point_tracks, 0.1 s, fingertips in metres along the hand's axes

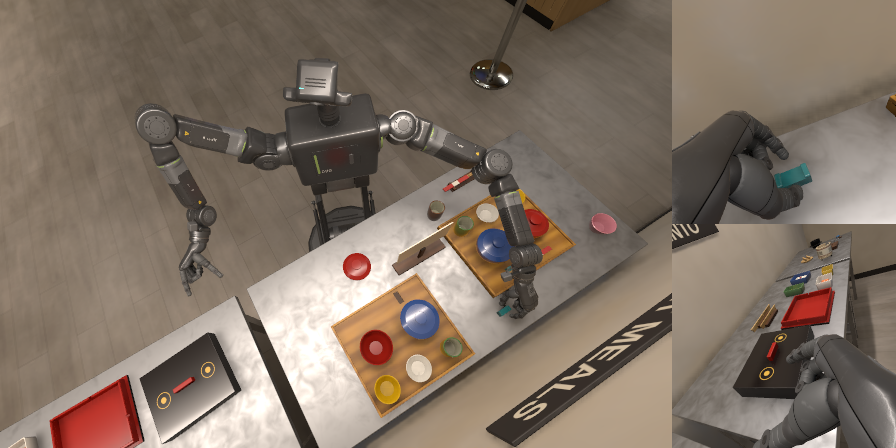R -428 193 1021, 50 86 12, -85 51 -13, 67, tips 15 -9 124, 15 102 125, 6 44 74, -10 40 66, -22 40 59. L 598 296 1095, -22 59 78, -52 -74 42, 20, tips 15 -22 125, 15 -71 126, 6 -44 75, -10 -40 66, -21 -39 59. Base. Camera 1215, -10 -41 -91
0: (182.7, 250.9, 1.007)
1: (215.2, 275.3, 1.027)
2: (190.9, 289.6, 1.015)
3 thumb: (0.015, -0.009, 0.124)
4 index: (0.015, 0.102, 0.125)
5 middle: (0.006, 0.044, 0.074)
6 ring: (-0.010, 0.040, 0.066)
7 little: (-0.022, 0.040, 0.059)
10: (531.1, 293.9, 1.002)
11: (502.7, 303.4, 1.103)
12: (511.2, 313.2, 1.087)
13 thumb: (0.015, -0.022, 0.125)
14 index: (0.015, -0.071, 0.126)
15 middle: (0.006, -0.044, 0.075)
16 ring: (-0.010, -0.040, 0.066)
17 little: (-0.021, -0.039, 0.059)
base: (0.000, 0.000, 0.000)

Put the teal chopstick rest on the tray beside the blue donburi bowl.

0: (182.6, 251.0, 1.007)
1: (215.2, 275.3, 1.027)
2: (190.9, 289.6, 1.015)
3 thumb: (0.014, -0.009, 0.124)
5 middle: (0.006, 0.044, 0.073)
7 little: (-0.021, 0.040, 0.059)
10: (529.6, 294.8, 1.009)
11: (501.6, 304.2, 1.111)
12: (510.0, 313.8, 1.095)
13 thumb: (0.015, -0.023, 0.125)
14 index: (0.015, -0.070, 0.126)
17 little: (-0.021, -0.040, 0.059)
